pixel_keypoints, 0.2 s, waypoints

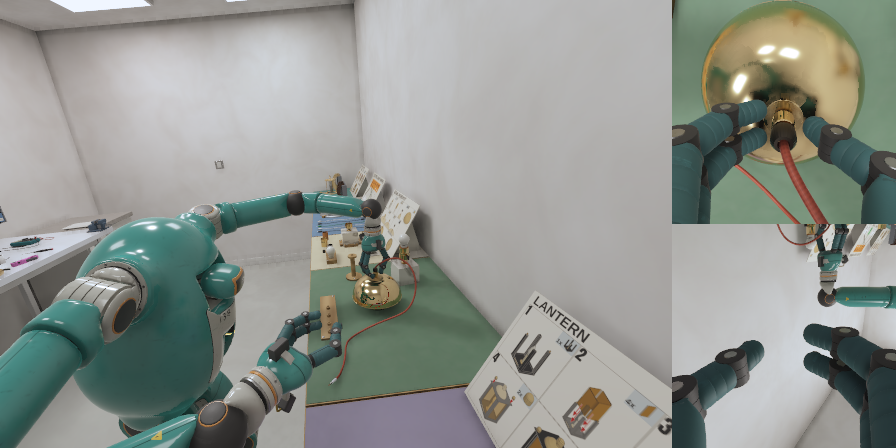R -21 188 556, 53 -30 79, -84 -10 53, 28, tips 0 -23 146, 12 22 147, -12 22 147. L 143 173 1089, 10 95 30, 90 -22 38, 25, tips 0 22 145, 12 -20 146, -12 -20 147. Base. Camera 643, -10 -95 -30

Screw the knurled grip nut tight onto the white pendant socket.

R444716500500656498477645503t500500500i500500500m500500500 L536524500540567504536573496t500498500i500500500m500500500
